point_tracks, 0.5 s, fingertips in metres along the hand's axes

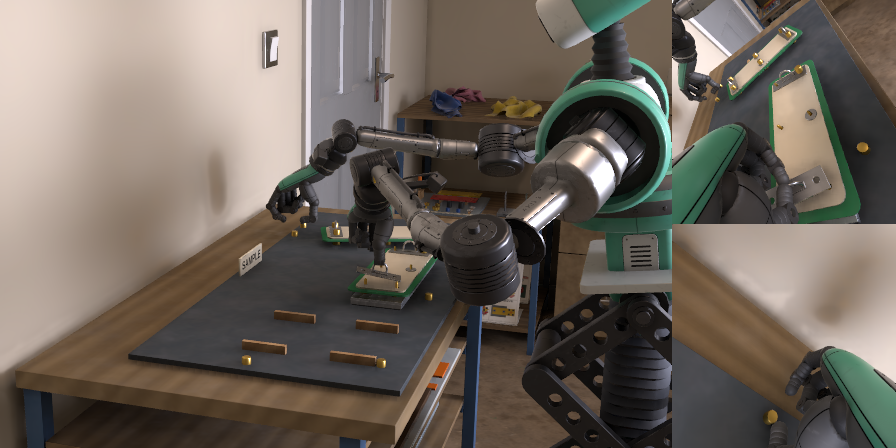R -91 1 2177, -2 97 26, -96 -9 28, 17, tips 17 24 106, 17 69 108, 6 44 74, -10 40 66, -21 39 60. L 74 72 1764, -2 97 25, -3 25 -97, 0, tips 17 -38 106, 19 -51 108, 7 -44 70, -10 -40 62, -21 -39 56. Base. Camera 600, 1 -97 -26
0: (292.8, 168.2, 2.145)
1: (300.7, 224.2, 2.172)
2: (284.3, 222.6, 2.182)
3 thumb: (0.017, 0.024, 0.106)
4 index: (0.017, 0.069, 0.108)
5 middle: (0.006, 0.044, 0.074)
6 ring: (-0.010, 0.040, 0.066)
7 little: (-0.021, 0.039, 0.060)
10: (380.3, 197.3, 1.734)
11: (378.0, 266.6, 1.755)
12: (377.9, 263.2, 1.774)
13 thumb: (0.017, -0.038, 0.106)
14 index: (0.019, -0.051, 0.108)
15 middle: (0.007, -0.044, 0.070)
16 ring: (-0.010, -0.040, 0.062)
17 little: (-0.021, -0.039, 0.056)
base: (0.000, 0.000, 0.000)

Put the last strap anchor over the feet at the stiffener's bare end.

0: (292.8, 168.3, 2.145)
1: (300.7, 224.2, 2.172)
2: (284.2, 222.6, 2.182)
3 thumb: (0.016, 0.024, 0.106)
10: (377.8, 195.7, 1.738)
11: (378.4, 265.5, 1.754)
12: (380.3, 262.6, 1.774)
13 thumb: (0.019, -0.042, 0.104)
14 index: (0.020, -0.046, 0.105)
